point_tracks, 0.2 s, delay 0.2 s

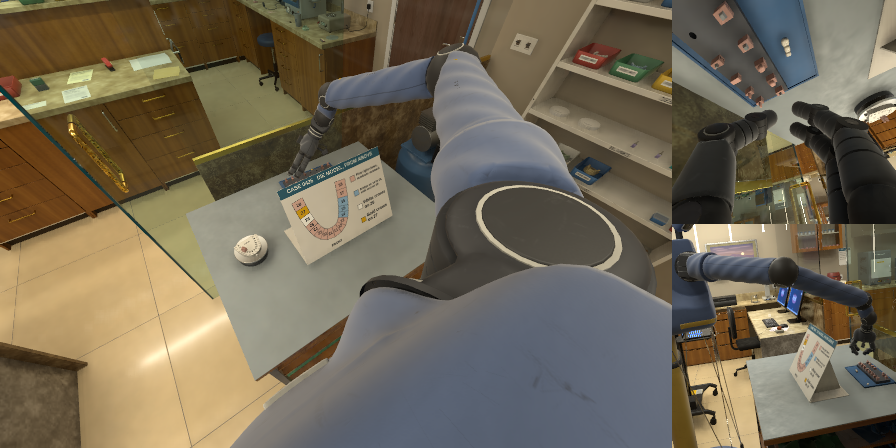R -182 -230 1111, -52 69 50, 6 61 -79, 17, tips 0 -20 177, 15 19 178, -15 19 178. Base. Head -45 52. Camera 1728, 0 -61 -79
0: (306.1, 146.9, 1.051)
1: (293.5, 168.1, 1.125)
2: (292.9, 172.0, 1.096)
3: (0.000, -0.020, 0.177)
4: (0.015, 0.019, 0.178)
5: (-0.015, 0.019, 0.178)
base: (0.000, 0.000, 0.000)
head: (-0.787, 0.906)

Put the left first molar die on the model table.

0: (317.7, 145.3, 1.092)
1: (303.4, 166.5, 1.156)
2: (304.1, 170.0, 1.127)
3: (0.000, -0.021, 0.177)
4: (0.015, 0.019, 0.179)
